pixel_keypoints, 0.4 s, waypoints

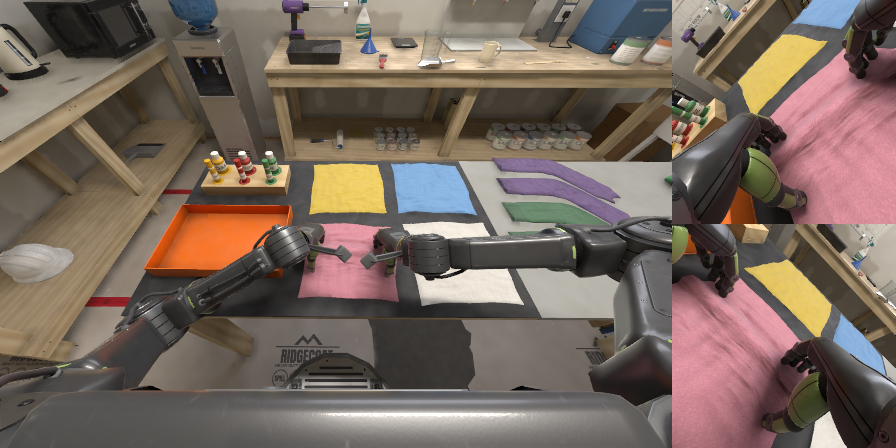R 127 92 613, -2 61 79, -17 -79 60, 76, tips 15 0 124, 21 88 126, 4 94 125, -12 91 121, -27 89 109. L -55 79 622, 0 60 80, -18 78 -59, 78, tips 15 1 124, 21 -89 125, 4 -94 125, -12 -90 121, -27 -89 109. Base. Head 0 52. Camera 554, 0 -61 -79

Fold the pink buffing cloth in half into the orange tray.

R555512503547555537544544469t503552490i499473496m500486500r500494500l499497500 L476504502475563508482523495t501483501i500509500m500505500r500504500l499501500 B500500500 E500500
